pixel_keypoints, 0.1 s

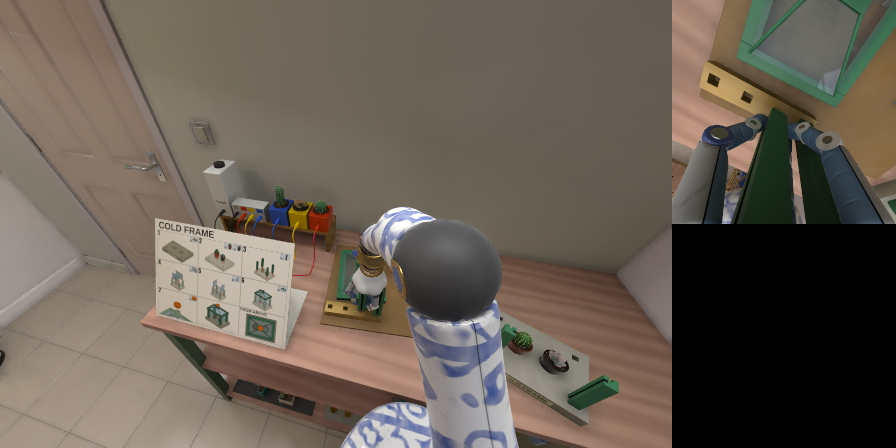R 90 229 726, 0 77 64, 99 10 -12, 15, tips 0 -30 150, 7 5 147, -7 5 147. Base. Camera 722, 0 -77 -64

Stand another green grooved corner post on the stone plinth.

R535559456527600460534602462t500508498i495494496m505494496 B500500500
